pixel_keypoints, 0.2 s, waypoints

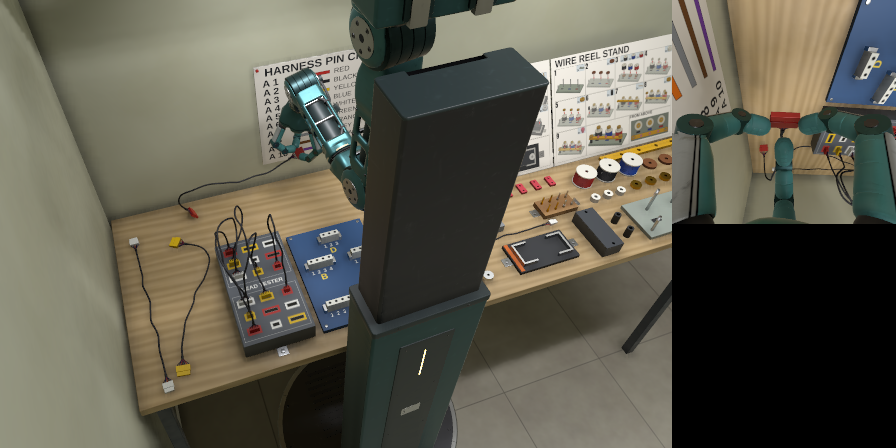R -104 -171 1447, -17 71 68, -8 68 -73, 21, tips 0 -24 137, 22 13 137, -5 3 127. Base. Camera 1924, 2 -67 -75

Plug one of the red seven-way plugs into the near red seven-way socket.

R478355531471408526470417534t500513491i486484487m500500500
